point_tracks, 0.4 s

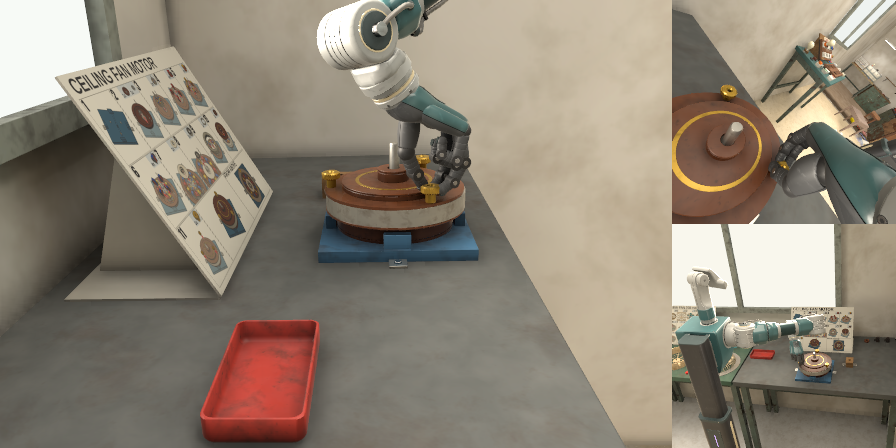R 124 -51 816, 4 94 34, 94 -16 32, 1, tips 28 42 121, 23 58 122, 6 58 124, -10 41 58, -22 42 52. Base. Camera 332, -4 -94 -34
0: (430.9, 91.8, 0.775)
1: (422.7, 185.4, 0.813)
2: (437.0, 183.2, 0.819)
3: (0.028, 0.042, 0.121)
4: (0.023, 0.058, 0.122)
5: (0.006, 0.058, 0.124)
6: (-0.010, 0.041, 0.058)
7: (-0.022, 0.042, 0.052)
base: (0.000, 0.000, 0.000)

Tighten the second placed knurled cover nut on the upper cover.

0: (431.1, 91.3, 0.774)
1: (416.5, 186.2, 0.808)
2: (442.7, 181.9, 0.822)
3: (0.025, 0.029, 0.124)
4: (0.024, 0.064, 0.124)
5: (0.006, 0.065, 0.125)
6: (-0.010, 0.041, 0.059)
7: (-0.021, 0.041, 0.053)
